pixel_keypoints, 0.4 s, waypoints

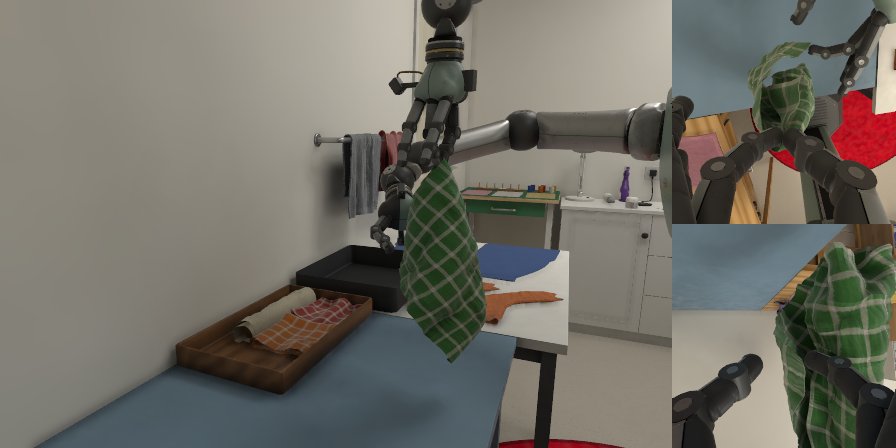R 127 42 882, -6 60 -80, 100 1 -6, 34, tips 0 -27 145, 23 101 130, 0 25 147, -23 103 129. L 171 -111 767, 0 98 19, 65 -15 74, 0, tips 0 8 146, 23 -78 145, 0 -8 149, -23 -87 141. Camera 448, 0 -98 -19

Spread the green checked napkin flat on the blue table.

R563478499550532499581533499t500500500i500502499m500501499r500500500 L606284501t500487494i500500501m500524489r500500500
